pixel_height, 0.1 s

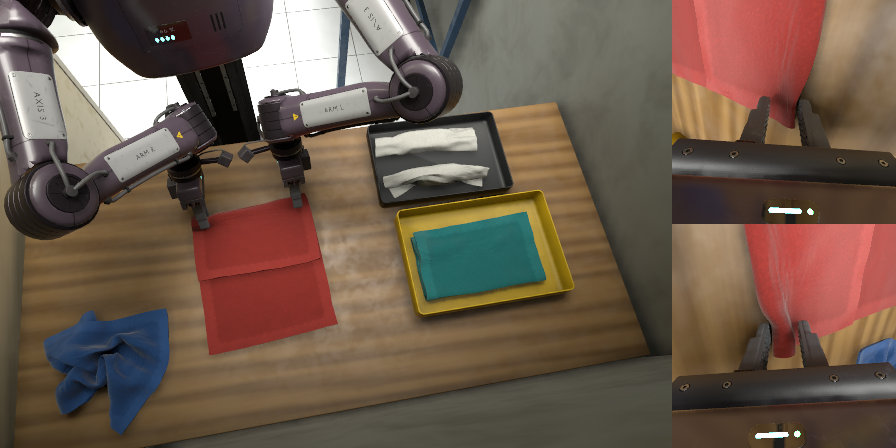R -265 981 353, 12 87 -48, 22 -50 -84, 30. L -59 980 405, 12 87 -48, -22 50 84, 30. Base. Camera 1012, 3 94 33, 100 -3 0

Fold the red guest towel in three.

R202215035500500500509 L294195034501500500509 B500500500
